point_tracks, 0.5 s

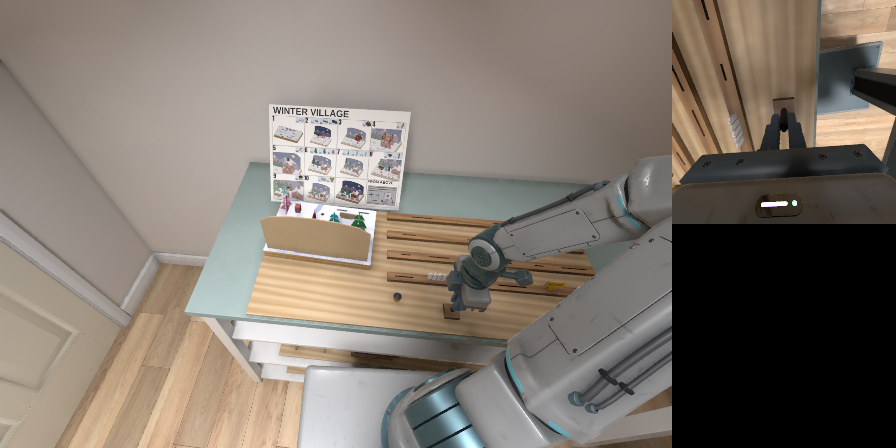R 286 186 729, -1 64 77, -10 76 -64, 11. Base. Camera 1543, 0 -64 -77
0: (474.0, 275.6, 0.637)
1: (455.2, 295.6, 0.739)
2: (457.1, 307.6, 0.720)
base: (0.000, 0.000, 0.000)

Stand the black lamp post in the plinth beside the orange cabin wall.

0: (468.3, 238.9, 0.605)
1: (450.1, 267.3, 0.703)
2: (451.2, 274.9, 0.690)
